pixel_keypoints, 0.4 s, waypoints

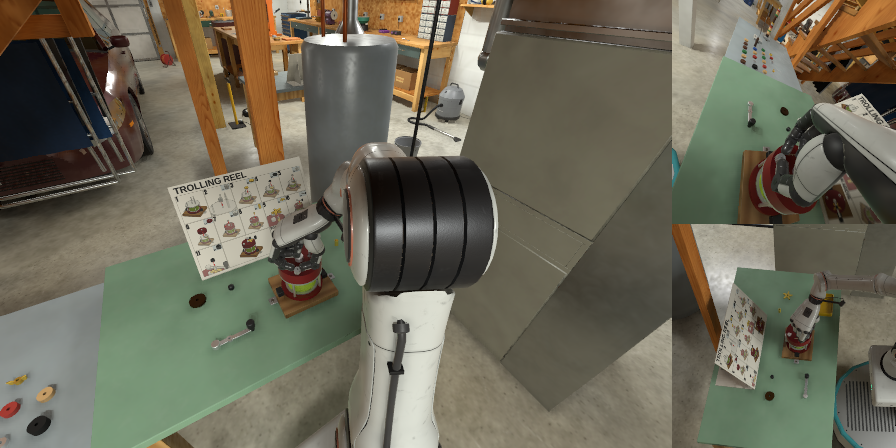R -105 120 771, -5 77 64, -100 -3 -4, 1, tips 24 49 155, 26 81 157, 10 62 96, -14 59 85, -31 57 77. Base. Camera 722, 0 -77 -63

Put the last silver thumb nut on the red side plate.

R459518499463568498459565504t501510496i502491496m500501496r500501496l501501497 B500500500
